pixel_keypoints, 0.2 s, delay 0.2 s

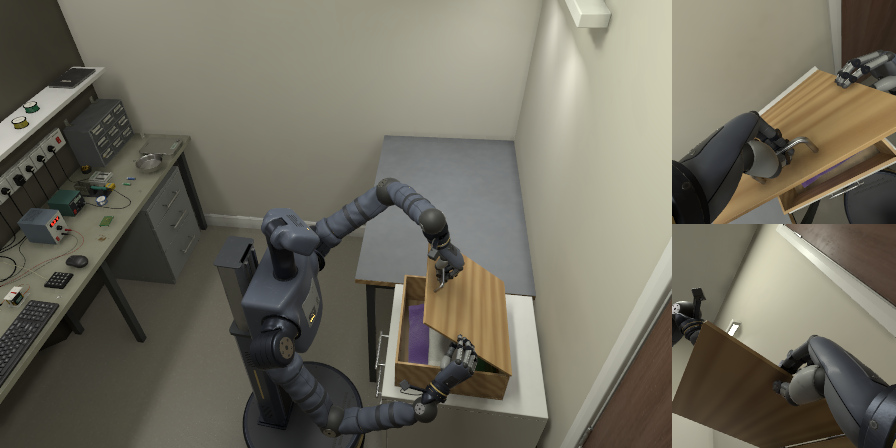R 359 339 1447, 33 -78 53, 50 -34 -80, 5, tips 15 35 124, 21 54 125, 5 55 125, -13 55 122, -28 58 109. L 323 166 1520, -23 69 69, -96 -29 -2, 0, tips 15 -44 122, 22 -50 125, 5 -47 123, -13 -47 122, -28 -55 109. Base. Camera 1517, -7 -74 -67

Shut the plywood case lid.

R613729501616673505626670496t500491500i500511500m500509500r500509499l500508500 L619542500600577500609581500t505468482i497522489m501507496r500500500l501503499 B500500500
